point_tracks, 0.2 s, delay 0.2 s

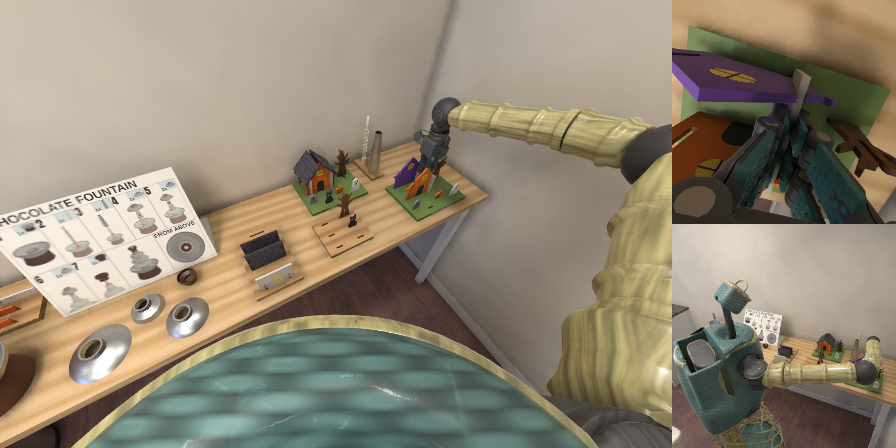R 347 -206 939, 0 63 78, 87 -38 31, 5. Base. Head -1 51. Camera 696, 0 -63 -78
0: (434.2, 142.8, 0.845)
1: (421.8, 171.1, 0.935)
2: (426.7, 169.1, 0.942)
base: (0.000, 0.000, 0.000)
head: (-0.016, 0.895)

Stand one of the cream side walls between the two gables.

0: (433.6, 144.2, 0.849)
1: (421.8, 172.0, 0.940)
2: (425.7, 170.4, 0.946)
